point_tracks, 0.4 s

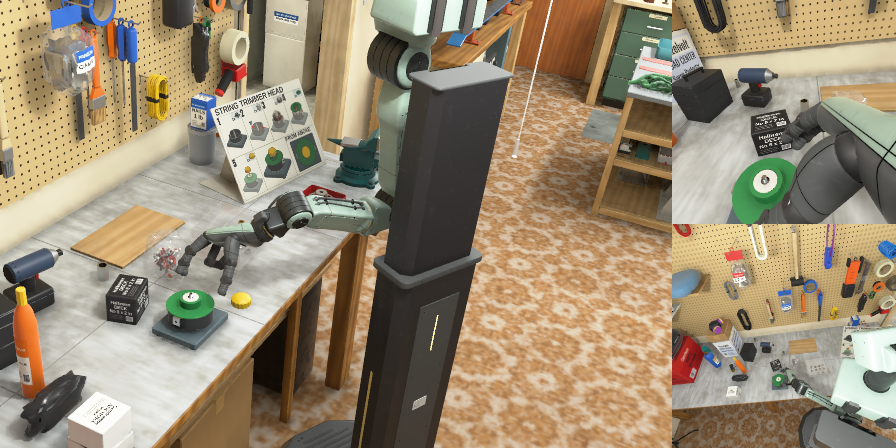R -304 123 1727, -44 89 -12, -82 -35 45, 103, tips 20 -5 149, 30 116 151, 8 118 150, -14 49 80. Base. Camera 1128, 10 -86 -50
0: (226.2, 230.2, 1.742)
1: (222.4, 287.2, 1.700)
2: (182.4, 266.9, 1.755)
3: (0.020, -0.005, 0.149)
4: (0.030, 0.116, 0.151)
5: (0.008, 0.118, 0.150)
6: (-0.014, 0.049, 0.080)
base: (0.000, 0.000, 0.000)

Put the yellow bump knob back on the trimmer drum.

0: (230.0, 227.1, 1.753)
1: (233.6, 282.7, 1.741)
2: (198.3, 270.8, 1.769)
3: (0.020, 0.009, 0.149)
4: (0.030, 0.100, 0.150)
5: (0.008, 0.101, 0.150)
